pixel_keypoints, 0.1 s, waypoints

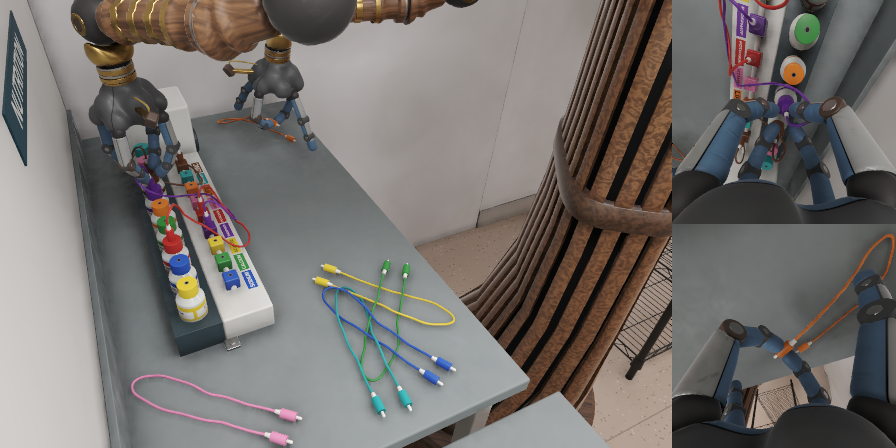R -158 -250 1301, -13 72 68, 59 -49 64, 7, tips 0 -14 162, 121 0 175, -2 12 161, -127 0 172. L -362 -107 991, 4 78 63, -9 63 -77, 27, tips 0 24 179, 23 0 179, 0 -23 179, -22 0 178. Base. Camera 1562, 1 -78 -63

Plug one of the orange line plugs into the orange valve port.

R444278468430346464432342462t500518484i494500502m502473475r504500502 L296304481310403481320381486t500503501i502500500m500499501r498500501 B500500500
